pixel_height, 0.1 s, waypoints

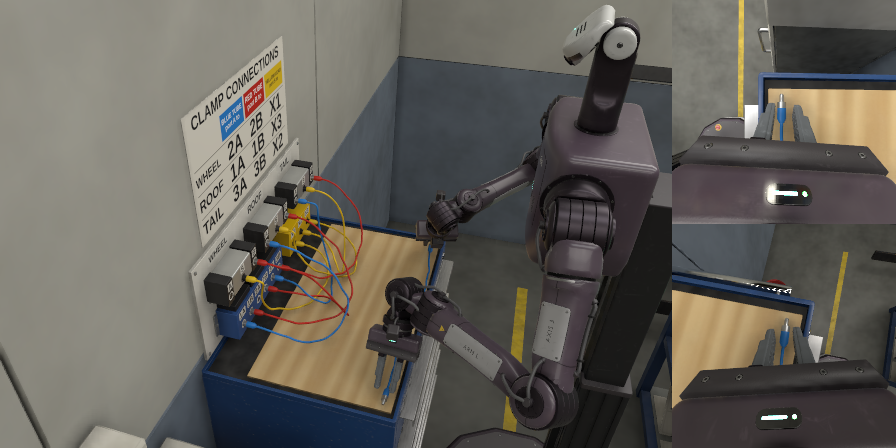R 274 1042 1367, 1 82 57, 100 0 -2, 24. L 106 1042 853, -19 87 -46, -93 0 37, 24. Base. Camera 1085, 0 58 81, 100 0 0

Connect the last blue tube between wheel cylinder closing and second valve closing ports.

R430245026500500500500 L384387028499500500500 B500500500
